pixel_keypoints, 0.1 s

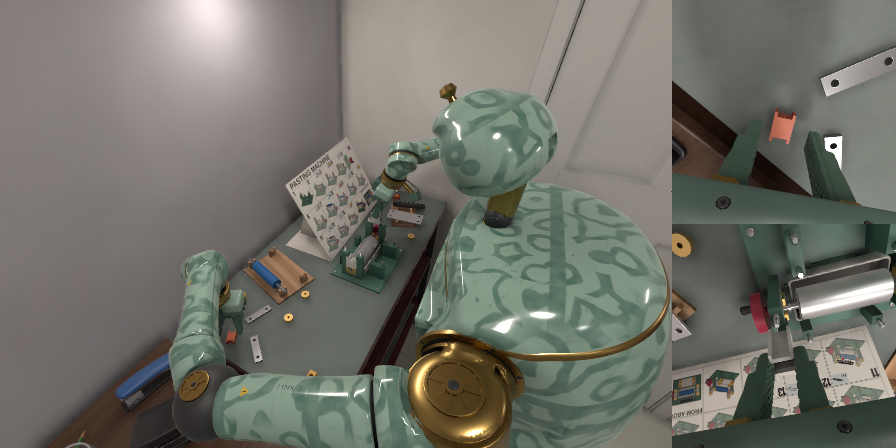R 131 -38 980, -23 67 71, -50 54 -68, 20. L -267 263 778, 3 79 61, 100 -6 2, 41. Base. Camera 1514, -3 -79 -61

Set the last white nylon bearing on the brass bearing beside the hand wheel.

R554437500542477497539485504 L380609500
